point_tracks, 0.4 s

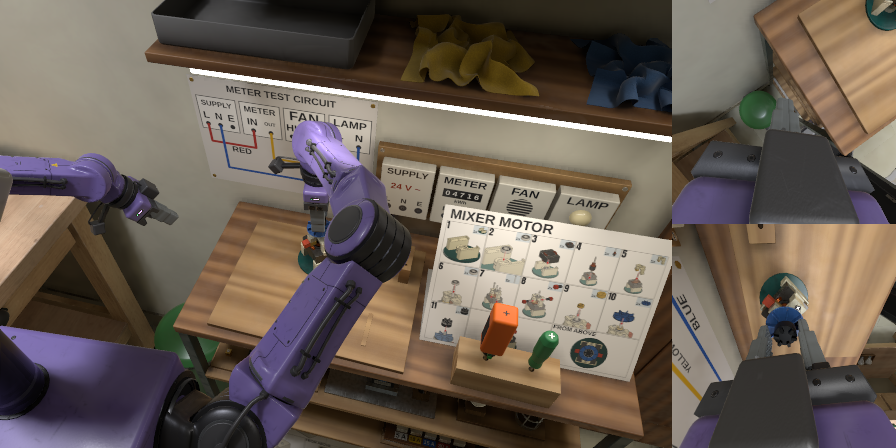R -36 -12 1075, 0 67 74, -10 74 -67, 38. L -375 -15 1115, 45 35 82, 53 63 -56, 0. Base. Camera 947, 0 -67 -74
0: (317.1, 176.8, 0.986)
1: (320.0, 208.1, 1.094)
2: (316.8, 227.5, 1.056)
10: (126.6, 195.0, 1.016)
11: (170.4, 219.0, 1.109)
12: (167.4, 213.5, 1.121)
base: (0.000, 0.000, 0.000)

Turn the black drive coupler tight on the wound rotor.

0: (316.6, 175.0, 0.980)
1: (310.3, 208.4, 1.085)
2: (326.1, 223.9, 1.054)
10: (126.3, 195.2, 1.015)
11: (170.2, 219.0, 1.108)
12: (167.1, 213.5, 1.119)
